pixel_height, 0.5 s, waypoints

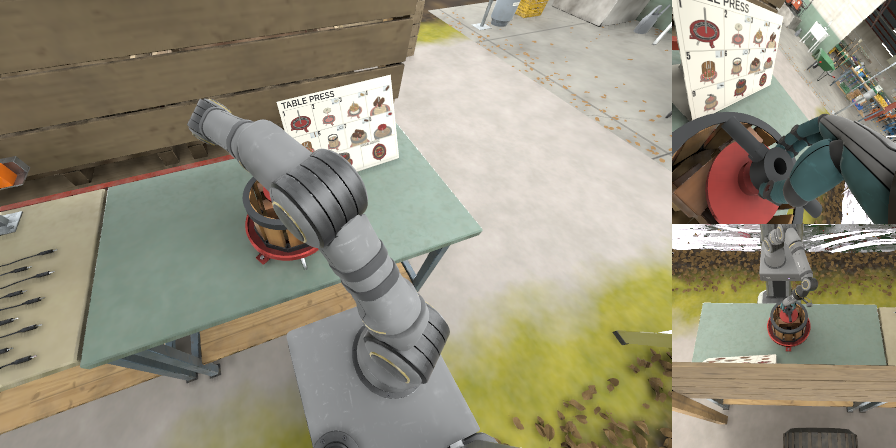R -139 482 490, -1 100 1, 87 1 48, 31, tips 12 15 105, 20 58 105, 6 58 105. Base. Camera 748, 0 82 57, 100 0 0

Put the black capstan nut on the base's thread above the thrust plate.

R279171270500500500485t502515497i499493498m500494498 B500500500
